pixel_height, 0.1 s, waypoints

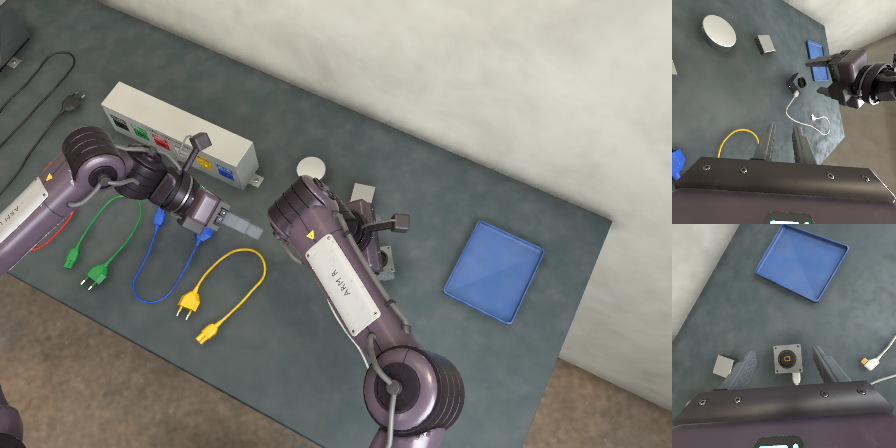R 52 1077 462, 41 90 18, 12 14 -98, 80. L -167 1031 483, 73 67 -15, 47 -65 -60, 24. Camera 1160, -2 90 43, 100 3 0

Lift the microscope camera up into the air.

R381259038486501490500 L250228129501500500500
